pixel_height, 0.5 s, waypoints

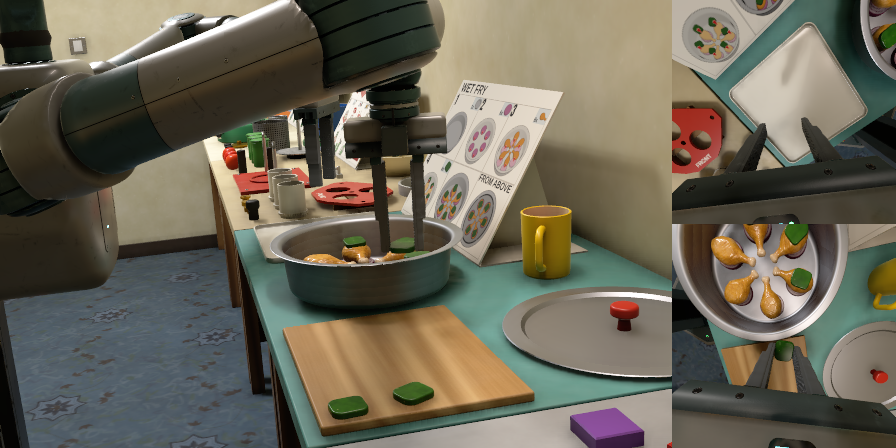R 67 283 1029, 0 100 0, 99 0 -12, 33. L -47 278 1526, 0 100 0, -33 0 -95, 64. Base. Camera 391, -2 24 97, 100 7 0

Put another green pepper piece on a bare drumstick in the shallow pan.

R378259062500464500497 L322175112500500500500 B500500500
